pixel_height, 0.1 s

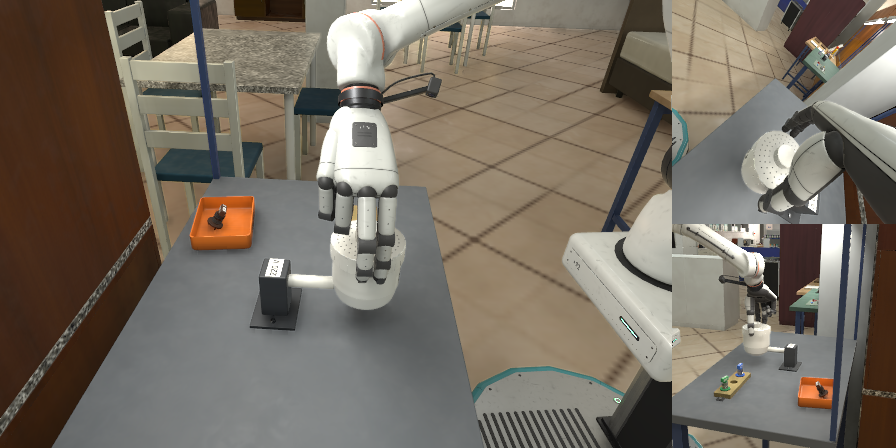R 60 407 579, -2 100 0, 1 0 -100, 127, tips 21 -7 176, 33 141 178, 9 141 178, -14 57 94, -30 56 85. Base. Camera 563, 1 55 84, 100 -3 0

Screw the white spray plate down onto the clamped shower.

R367240154500465497499t500502500i500499500m500499500r500500500l500500500 B500500500
